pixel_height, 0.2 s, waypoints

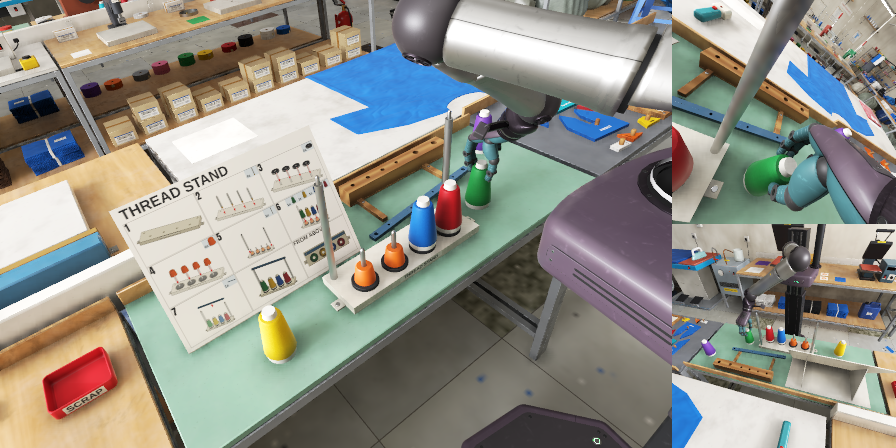R 273 594 856, 0 100 0, -41 0 91, 38, tips 15 19 124, 24 71 125, 7 72 125, -10 40 59, -21 40 54. Base. Camera 690, -7 64 76, 99 11 0

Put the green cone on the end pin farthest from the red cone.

R480167101500500500486t501513498i499494499m500493498r500501498l500500499 B500500500
